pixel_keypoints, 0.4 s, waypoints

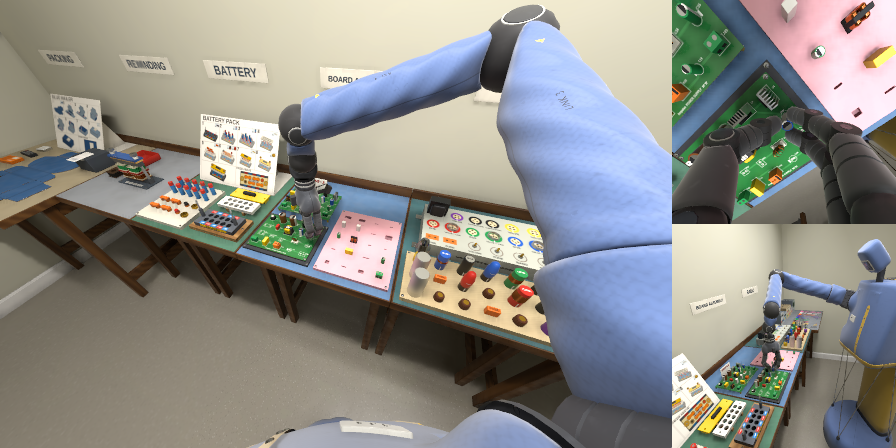R -90 18 777, 0 73 68, 43 61 -66, 4, tips 0 -14 177, 15 12 178, -15 12 178. Base. Head -7 43. Camera 1424, 0 -73 -69

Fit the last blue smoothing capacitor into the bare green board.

R470467505473506500474509509t500503499i500498500m500498499 B500500500 E501500
